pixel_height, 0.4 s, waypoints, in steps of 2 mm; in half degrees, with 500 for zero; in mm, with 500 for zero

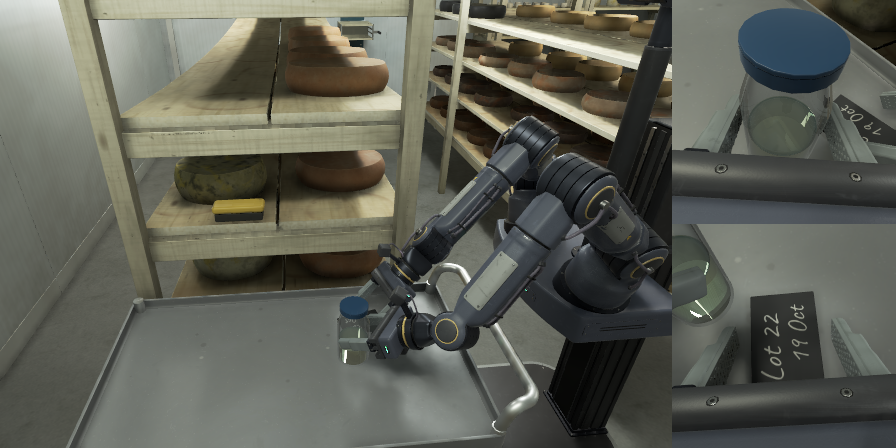R 66 690 800, -68 69 -24, -34 0 94, 80. L 38 651 697, -79 43 45, 49 0 87, 68. Camera 1569, 0 49 87, 100 0 0

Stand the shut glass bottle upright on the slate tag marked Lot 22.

R395259504505499487500 L356317467499500500490
